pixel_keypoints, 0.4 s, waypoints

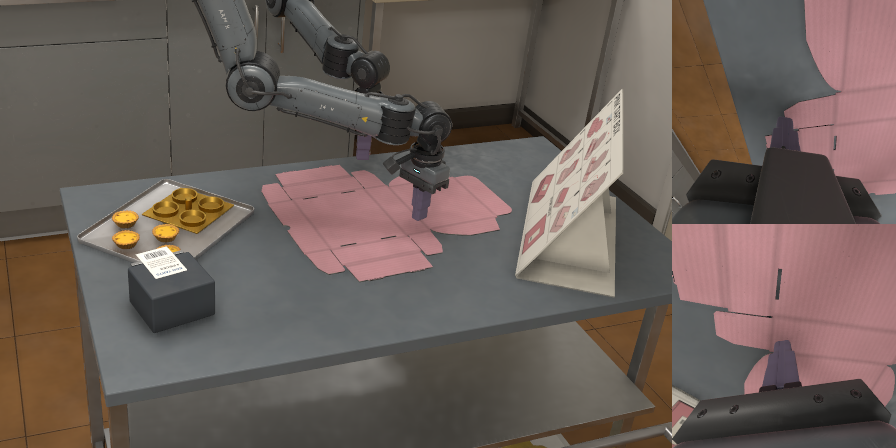R 176 -23 1956, -6 86 51, -67 -42 62, 0. L 62 -163 2162, -6 86 50, 8 51 -86, 0. Base. Camera 1006, 6 -86 -51

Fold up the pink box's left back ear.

R583402502581482500575473504 L526318502523393501519385503 B500500500
